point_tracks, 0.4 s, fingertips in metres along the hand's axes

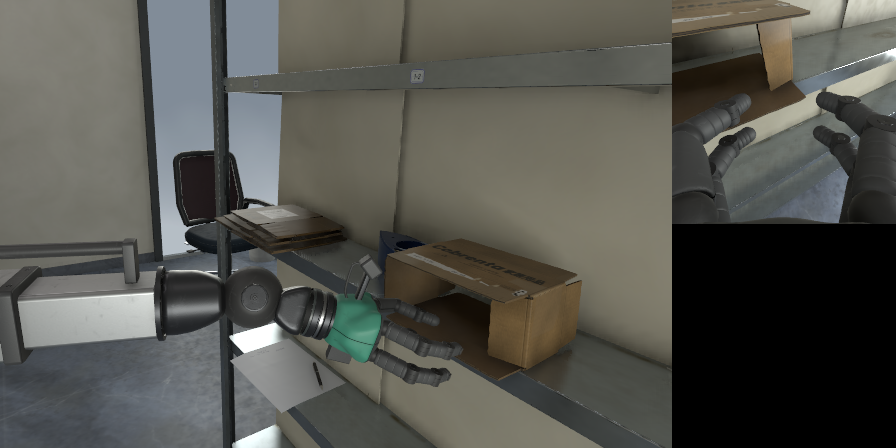R 130 159 578, 93 29 21, 14 25 -96, 59, tips 18 -37 147, 18 37 146, -18 37 146, -18 -37 146. Camera 1242, 4 -97 -25
0: (349.1, 321.6, 0.553)
1: (423.9, 329.4, 0.615)
2: (445.0, 360.4, 0.540)
3 thumb: (0.018, -0.037, 0.147)
4 index: (0.018, 0.037, 0.146)
5 middle: (-0.018, 0.037, 0.146)
6 ring: (-0.018, -0.037, 0.146)

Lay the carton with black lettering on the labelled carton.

0: (398.9, 316.7, 0.567)
1: (467.6, 324.6, 0.628)
2: (492.9, 352.7, 0.557)
3 thumb: (0.018, -0.034, 0.146)
4 index: (0.018, 0.033, 0.146)
5 middle: (-0.018, 0.033, 0.146)
6 ring: (-0.018, -0.033, 0.146)
